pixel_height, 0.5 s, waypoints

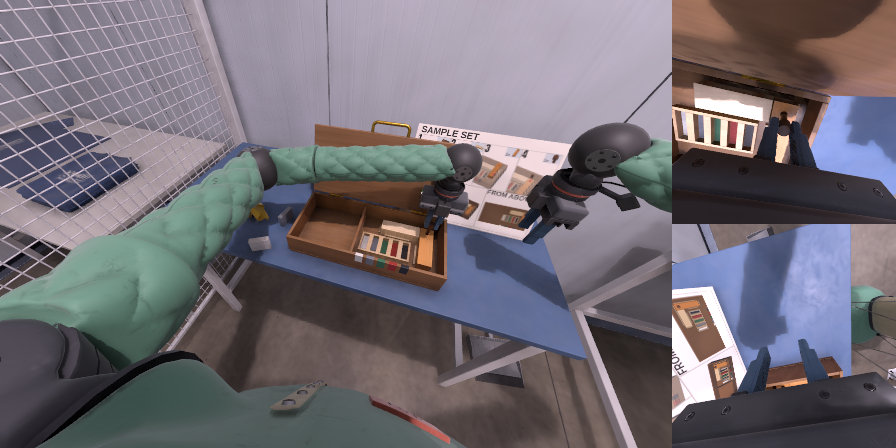R 453 409 342, 0 100 0, -31 0 -95, 40. L 283 500 448, 0 100 0, 95 0 -31, 16. Base. Head 12 48. Camera 588, 0 74 67, 100 1 0

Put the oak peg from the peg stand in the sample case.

R527230179500499501500 L429224083500500500484 B500500500
